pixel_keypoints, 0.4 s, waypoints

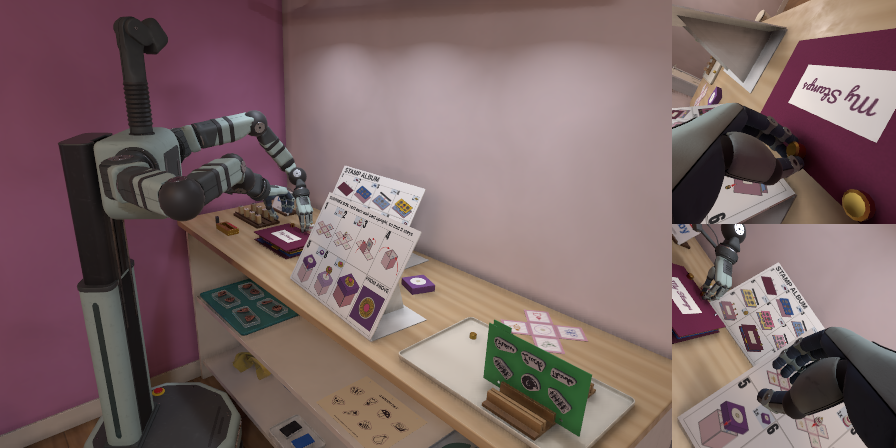R -163 -34 1427, 20 80 57, 58 -57 58, 25, tips 13 21 104, 18 58 105, 3 58 105, -10 58 102. L -126 14 1848, 1 94 34, -34 -32 88, 10, tips 11 -32 104, 19 -56 107, 4 -52 106, -8 -34 56. Base. Camera 690, 0 -94 -34

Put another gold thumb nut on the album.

R432430500438489499450474502t500501500i500501500m500500500r500499500 L467459500469503497466505503t500488496i499507499m500501500r500500500 B500500500
